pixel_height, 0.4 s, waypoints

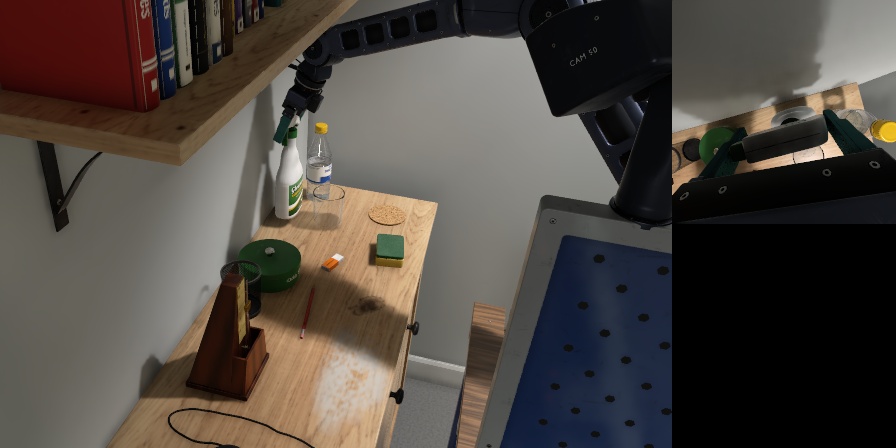R -80 615 1386, -35 93 11, 31 0 95, 98. Camera 871, 3 53 84, 100 -6 0

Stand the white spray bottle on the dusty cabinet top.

R288129266501490500490
